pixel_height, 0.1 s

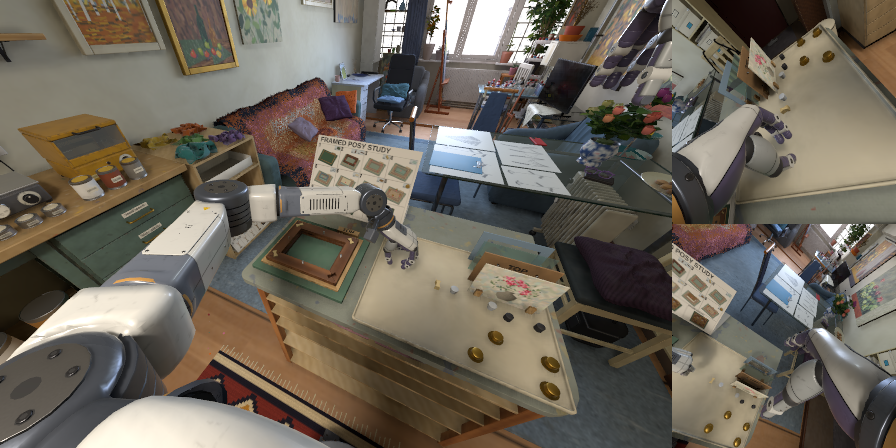R 373 56 339, 0 100 0, 42 0 91, 96, tips 15 -12 123, 21 106 124, 4 106 125, -13 107 122, -28 104 102. L 178 513 417, -1 100 0, -98 -1 21, 23, tips 15 -28 125, 24 -66 126, 6 -66 126, -10 -40 66, -22 -39 59. Base. Head 25 41. Camera 600, 0 66 75, 100 0 0

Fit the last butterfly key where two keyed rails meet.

R621084543500500500500 L421265086500512499499t500500500i500500500m500500500r500500500l500500500 B500500500
